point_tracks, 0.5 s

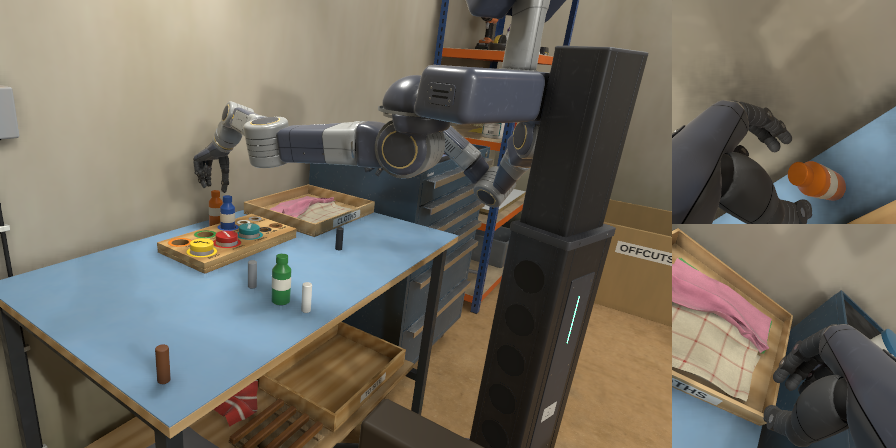R 118 -172 1510, -14 89 44, -74 -39 54, 24, tips 15 27 124, 21 66 125, 4 66 125, -12 67 122, -27 69 109. L -349 -112 1377, -6 94 33, 81 24 -54, 59, tips 15 -10 125, 24 -83 125, 7 -83 125, -10 -41 66, -21 -40 59. Base. Camera 501, 7 -94 -33
0: (379.2, 131.9, 1.457)
1: (377.7, 171.0, 1.498)
2: (366.8, 166.5, 1.522)
3: (0.015, 0.027, 0.124)
4: (0.021, 0.066, 0.125)
5: (0.004, 0.066, 0.125)
6: (-0.012, 0.067, 0.122)
7: (-0.027, 0.069, 0.109)
10: (213.0, 142.5, 1.338)
11: (223.2, 186.7, 1.356)
12: (205.0, 181.4, 1.398)
13: (0.015, -0.010, 0.125)
14: (0.024, -0.083, 0.125)
15: (0.007, -0.083, 0.125)
16: (-0.010, -0.041, 0.066)
17: (-0.021, -0.040, 0.059)
base: (0.000, 0.000, 0.000)

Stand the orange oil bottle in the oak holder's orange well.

0: (379.1, 131.8, 1.457)
1: (377.6, 171.0, 1.498)
2: (366.7, 166.4, 1.522)
10: (213.3, 158.2, 1.352)
11: (223.4, 201.7, 1.371)
12: (205.5, 195.9, 1.413)
13: (0.016, -0.009, 0.125)
14: (0.024, -0.084, 0.125)
16: (-0.010, -0.041, 0.065)
17: (-0.022, -0.040, 0.059)
